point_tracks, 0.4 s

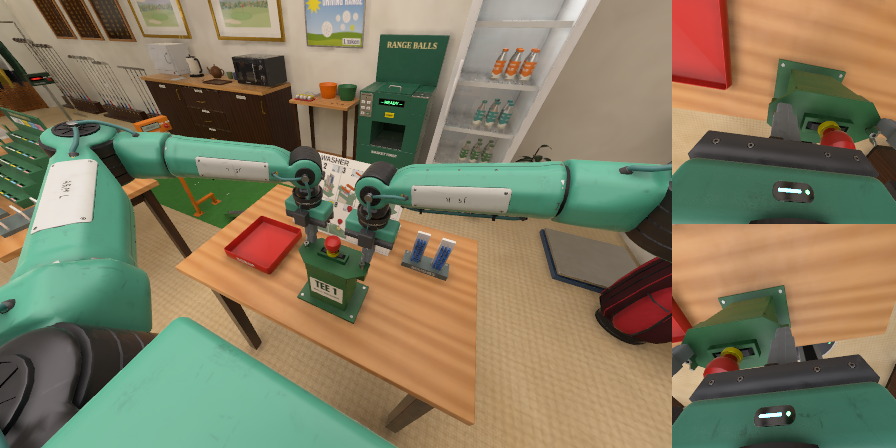R 79 82 562, 0 74 67, 90 29 -32, 0. L -65 36 612, 0 75 66, 90 29 -32, 0. Base. Head 26 42. Camera 639, 0 -74 -67
0: (371.8, 219.5, 0.482)
1: (362.9, 254.2, 0.565)
2: (370.5, 256.9, 0.559)
10: (307.6, 200.5, 0.533)
11: (314.3, 237.4, 0.609)
12: (308.0, 235.1, 0.616)
base: (0.000, 0.000, 0.000)
head: (0.452, 0.732)

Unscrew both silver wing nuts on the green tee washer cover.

0: (364.8, 216.8, 0.484)
1: (356.9, 251.6, 0.568)
2: (364.4, 254.3, 0.561)
10: (301.5, 198.2, 0.535)
11: (308.9, 235.0, 0.612)
12: (302.7, 232.8, 0.619)
